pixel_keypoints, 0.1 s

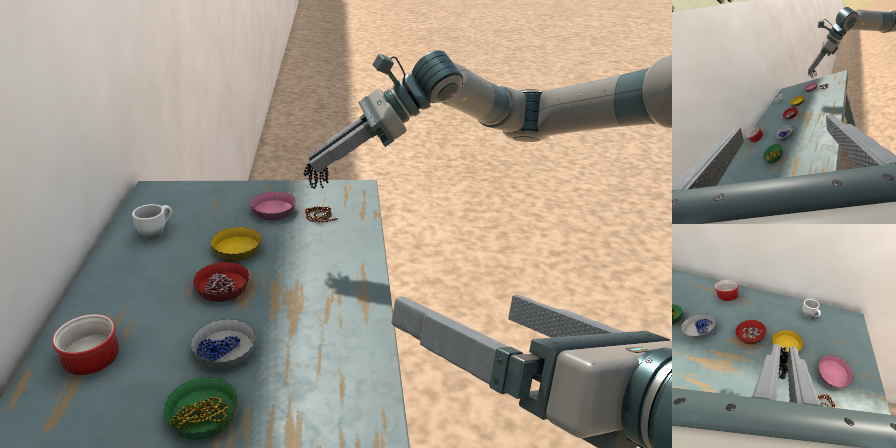R -33 -115 1086, -81 55 20, -14 -51 85, 13. L 116 78 518, -51 -19 84, 85 5 53, 128. Camera 1472, -1 -86 -52

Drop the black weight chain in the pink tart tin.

R533347501480409504479400500 L750710500688628500565635500
